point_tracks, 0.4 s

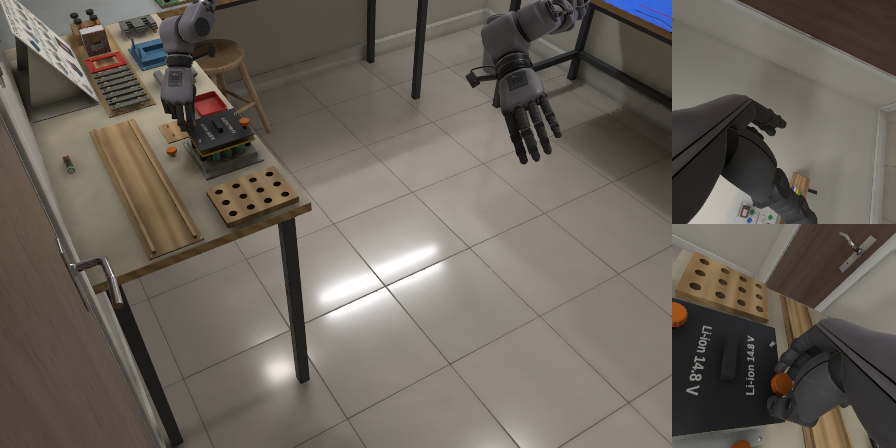R -373 -261 1571, 1 72 69, 0 69 -72, 27, tips 14 26 124, 22 68 126, 5 67 125, -11 40 62, -27 38 56. L 347 -135 1093, 41 90 17, 33 -32 89, 96, tips 15 12 123, 26 -105 124, 5 -106 125, -16 -106 122, -40 -102 103. Base. Camera 1778, -2 -73 -69
0: (181.1, 79.8, 1.488)
1: (191.1, 116.0, 1.588)
2: (188.0, 126.5, 1.554)
3: (0.014, 0.026, 0.124)
4: (0.022, 0.068, 0.126)
5: (0.005, 0.067, 0.125)
6: (-0.011, 0.040, 0.062)
7: (-0.027, 0.038, 0.056)
10: (505.4, 84.3, 1.072)
11: (530.9, 140.7, 1.144)
12: (528.0, 154.3, 1.041)
13: (0.015, 0.012, 0.123)
14: (0.026, -0.105, 0.124)
15: (0.005, -0.106, 0.125)
16: (-0.016, -0.106, 0.122)
17: (-0.040, -0.102, 0.103)
base: (0.000, 0.000, 0.000)

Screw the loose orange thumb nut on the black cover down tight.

0: (180.7, 79.5, 1.488)
1: (184.3, 117.5, 1.583)
2: (194.8, 124.6, 1.559)
6: (-0.012, 0.041, 0.062)
10: (505.7, 84.4, 1.072)
11: (531.2, 140.9, 1.144)
12: (528.2, 154.4, 1.041)
